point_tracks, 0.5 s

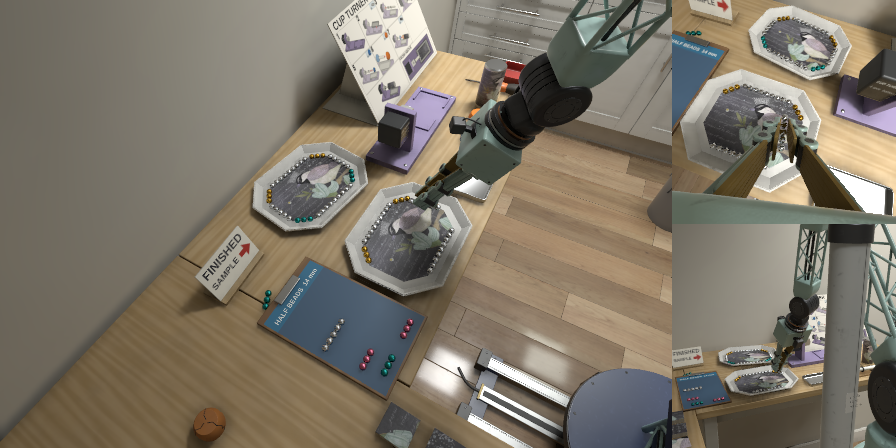R 199 -60 890, -40 43 80, 31 -76 57, 13. Camera 756, -6 -60 -80
0: (460.0, 166.1, 0.794)
1: (423.2, 201.2, 0.881)
2: (425.9, 190.5, 0.900)

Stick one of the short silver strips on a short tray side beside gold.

0: (462.7, 162.7, 0.812)
1: (427.0, 191.8, 0.909)
2: (431.6, 183.9, 0.923)
